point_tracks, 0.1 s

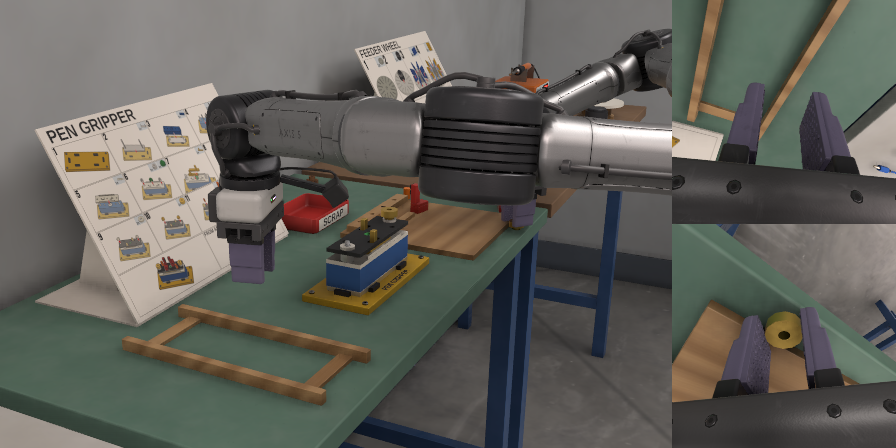R 330 -14 1569, 1 95 32, 36 30 -88, 27. L -99 51 1033, 0 95 32, -22 31 -92, 31. Base. Camera 518, 0 -95 -32
0: (520.3, 151.4, 1.531)
1: (509.2, 211.9, 1.590)
2: (523.3, 219.3, 1.549)
10: (248.7, 168.5, 0.995)
11: (245.7, 273.1, 1.010)
12: (258.8, 257.9, 1.057)
base: (0.000, 0.000, 0.000)

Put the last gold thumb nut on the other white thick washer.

0: (520.4, 139.3, 1.523)
1: (510.4, 201.2, 1.578)
2: (522.1, 207.0, 1.544)
10: (248.5, 168.4, 0.995)
11: (245.7, 273.0, 1.010)
12: (258.8, 257.9, 1.057)
